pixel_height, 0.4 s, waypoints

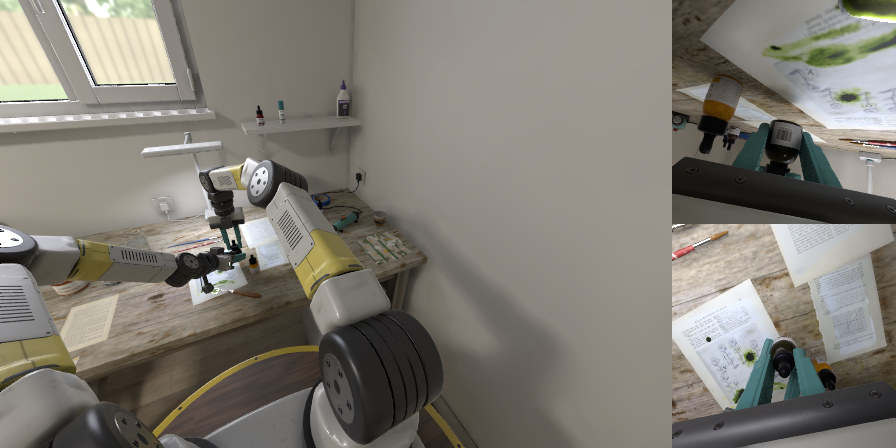R -377 566 742, 1 100 0, 95 -1 33, 28. L -377 613 739, 19 50 84, -98 0 22, 40. Camera 663, 0 54 84, 100 0 0

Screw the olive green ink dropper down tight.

R233244098500559500497 L236254050500500499490
